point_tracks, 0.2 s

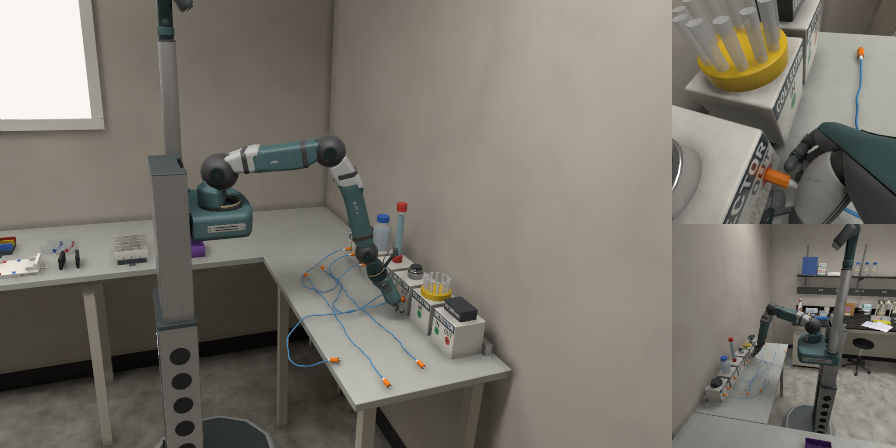R 218 269 1820, 36 45 82, 28 79 -55, 15, tips 17 26 106, 17 68 108, 6 43 72. Camera 897, 4 -94 -34
0: (388.6, 288.6, 1.722)
1: (396.3, 296.4, 1.830)
2: (399.7, 305.1, 1.811)
3: (0.017, 0.026, 0.106)
4: (0.017, 0.068, 0.108)
5: (0.006, 0.043, 0.072)

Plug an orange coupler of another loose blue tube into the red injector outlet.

0: (388.4, 288.5, 1.722)
1: (396.2, 296.3, 1.830)
2: (399.6, 305.0, 1.811)
5: (0.007, 0.044, 0.075)
